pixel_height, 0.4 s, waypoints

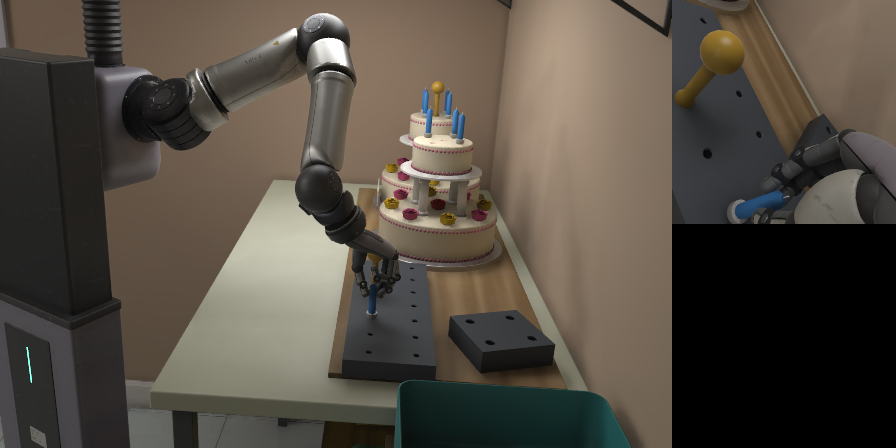R 74 459 1020, 0 100 0, 97 0 26, 10, tips 13 28 105, 20 50 106, 5 51 105, -8 34 55. Base. Camera 547, 1 32 95, 100 -3 0

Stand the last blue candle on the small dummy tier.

R372289087500500500490t500506498i500495499m500496499r500500500 B500500500
